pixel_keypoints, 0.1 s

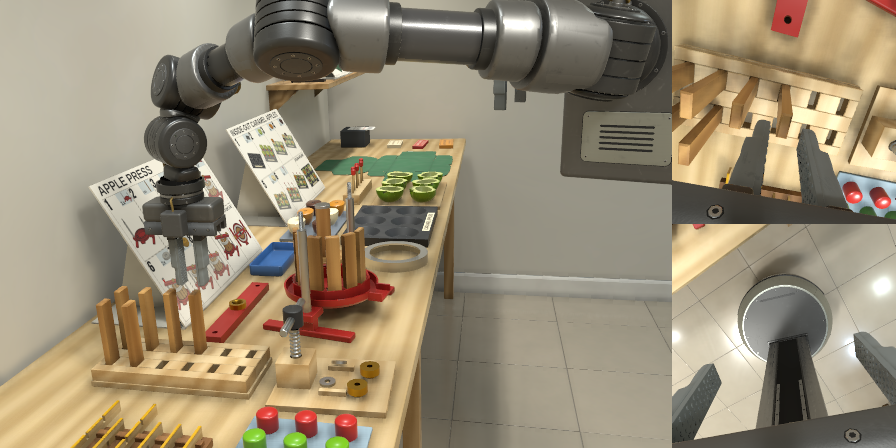R 324 -231 1202, 5 96 29, 53 -27 81, 110. L -220 80 989, 5 95 30, 98 2 -22, 24. Base. Camera 511, -5 -96 -29

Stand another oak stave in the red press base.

R674213500 L347464500370577500343576500
